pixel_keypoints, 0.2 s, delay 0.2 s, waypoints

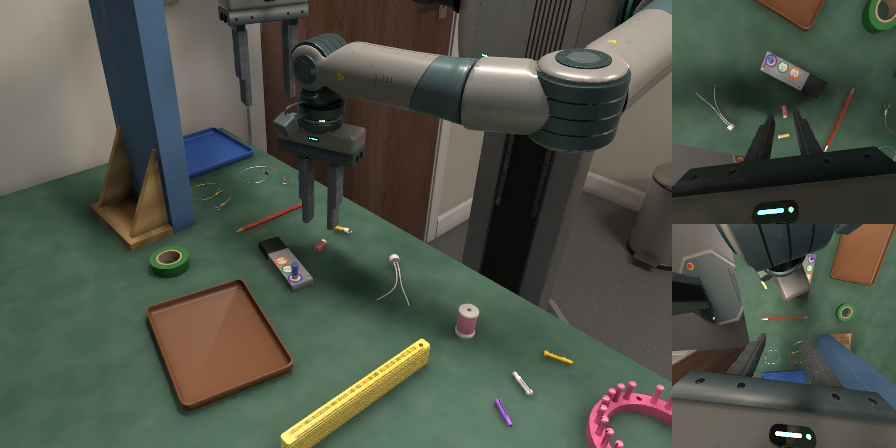R -112 -216 916, -2 83 55, -87 26 -42, 66. L -26 -11 925, -2 83 55, -90 -26 35, 34. Camera 570, 2 -83 -55

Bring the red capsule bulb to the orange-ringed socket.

R428190500 L483437532
